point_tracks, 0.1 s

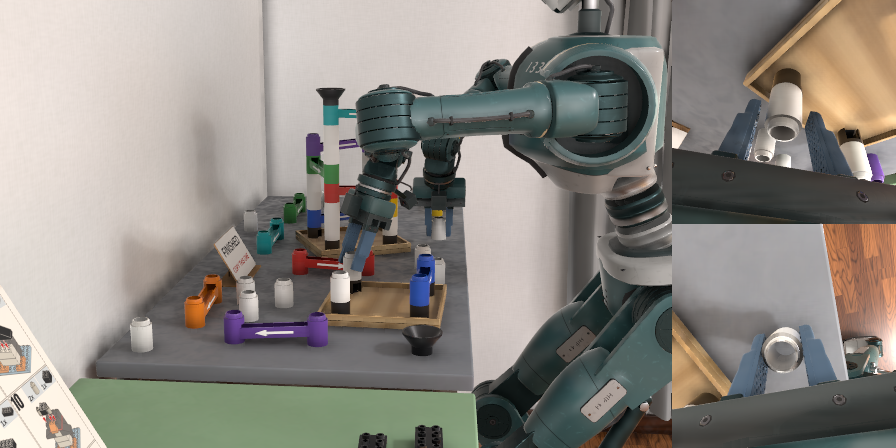R 225 13 2004, 5 84 54, 99 1 -12, 31. L 28 65 1622, -31 95 8, 38 20 -90, 45. Base. Camera 486, -1 -98 -22
0: (438.2, 181.3, 1.939)
1: (426.1, 228.6, 2.006)
2: (449.3, 228.9, 2.001)
10: (371.6, 195.3, 1.613)
11: (358.1, 264.0, 1.593)
12: (343.6, 255.5, 1.651)
base: (0.000, 0.000, 0.000)

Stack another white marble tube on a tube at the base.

0: (437.8, 166.4, 1.914)
1: (432.6, 214.8, 1.980)
2: (441.9, 214.9, 1.978)
10: (366.7, 171.6, 1.602)
11: (355.7, 240.9, 1.581)
12: (339.2, 233.5, 1.638)
